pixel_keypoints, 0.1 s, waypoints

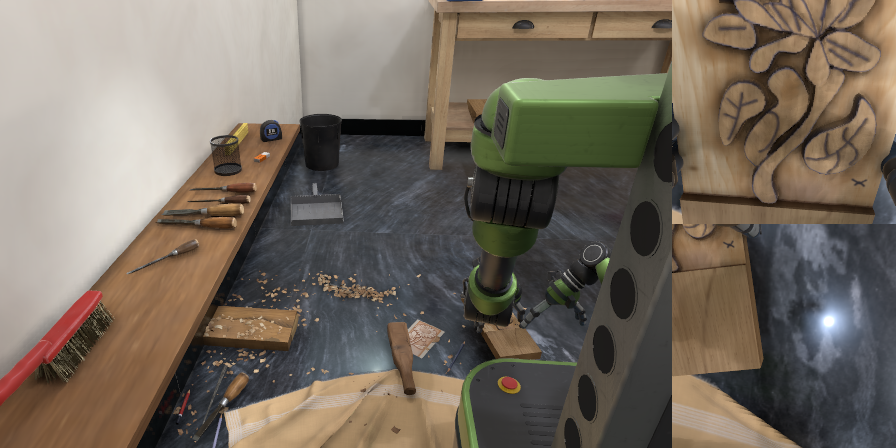R 613 280 1366, 0 82 58, 99 -8 10, 126, tips 0 -86 139, 12 85 140, -12 85 140. L 508 311 1496, 0 87 49, 99 -6 11, 121, tips 0 70 146, 12 -69 147, -12 -69 147. Camera 1090, -2 -87 -49

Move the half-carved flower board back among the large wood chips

R725599501689650500737642501t500500499i500500500m500500500 L646600495660644495621649496t500473505i500522504m500521504
